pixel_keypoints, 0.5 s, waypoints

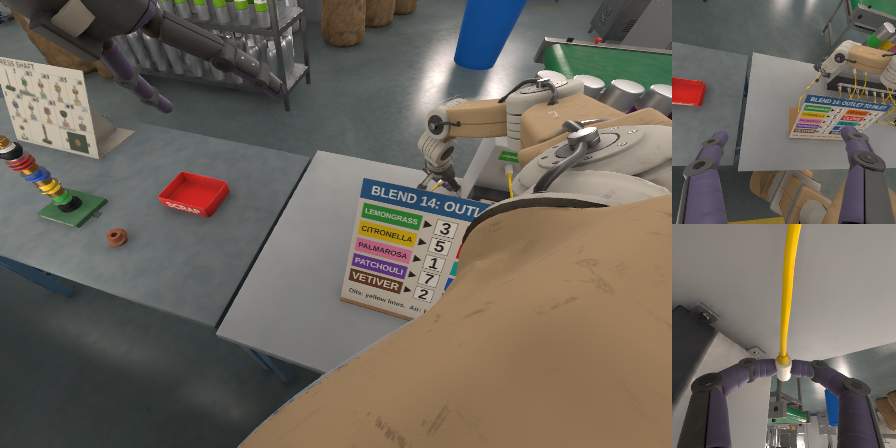R 329 -126 861, 38 26 89, -65 -61 46, 10, tips 0 -14 129, 0 12 130. L -132 -137 291, 33 12 94, 94 3 -33, 126, tips 0 75 146, 0 -74 147. Base. Head -45 52. Camera 649, 0 -61 -79

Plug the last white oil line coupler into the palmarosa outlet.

R607386348608423373602418369t500517489i500473480 L235154497433292498324319499 B500500500
